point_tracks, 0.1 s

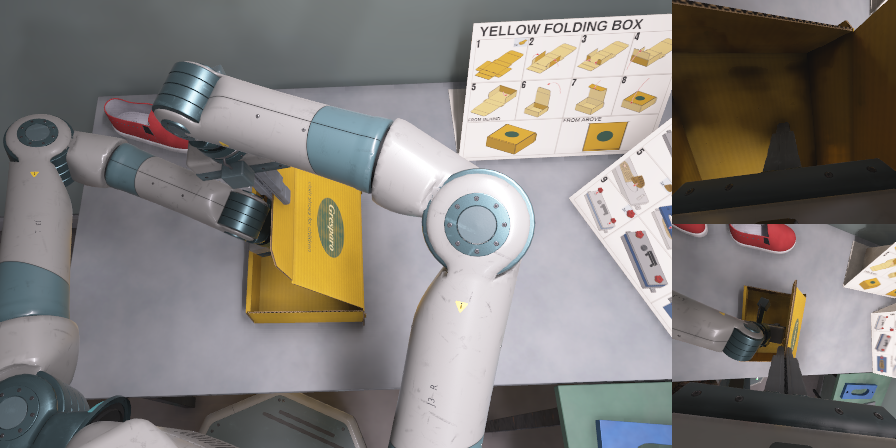R -86 -45 843, 29 36 89, 96 -12 -27, 2. L -26 67 1122, 50 31 81, 87 -20 -46, 0. Base. Camera 1080, -3 -38 -93
0: (245.4, 158.0, 0.737)
1: (272.9, 195.1, 0.846)
2: (286.0, 193.2, 0.840)
10: (289.3, 238.6, 1.025)
11: (326.6, 254.7, 1.118)
12: (318.3, 256.4, 1.127)
base: (0.000, 0.000, 0.000)

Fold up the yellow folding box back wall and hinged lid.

0: (285.6, 147.0, 0.717)
1: (302.8, 186.7, 0.828)
2: (315.6, 185.4, 0.824)
10: (290.3, 239.8, 1.031)
11: (326.9, 256.1, 1.124)
12: (318.4, 257.8, 1.133)
